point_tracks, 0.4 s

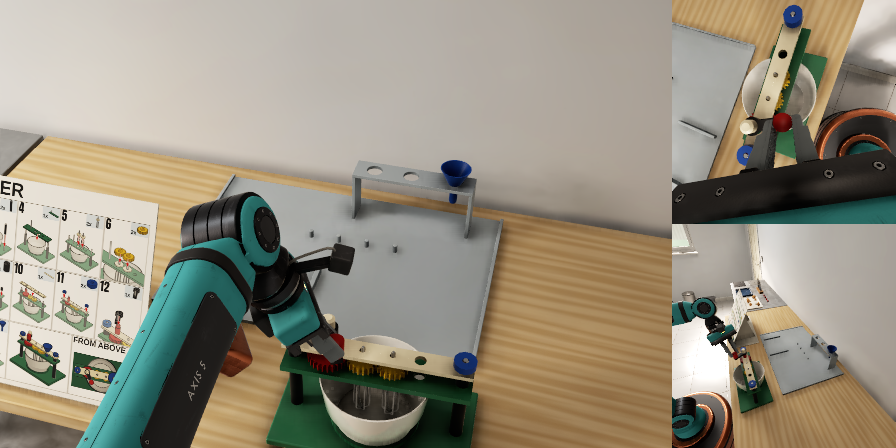R -8 144 1015, 45 58 68, 28 63 -72, 21. Base. Camera 1801, 0 -78 -62
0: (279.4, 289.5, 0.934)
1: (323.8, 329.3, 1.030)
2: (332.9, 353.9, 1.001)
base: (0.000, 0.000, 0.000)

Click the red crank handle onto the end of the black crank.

0: (286.4, 293.6, 0.930)
1: (324.1, 325.0, 1.036)
2: (341.8, 358.9, 0.996)
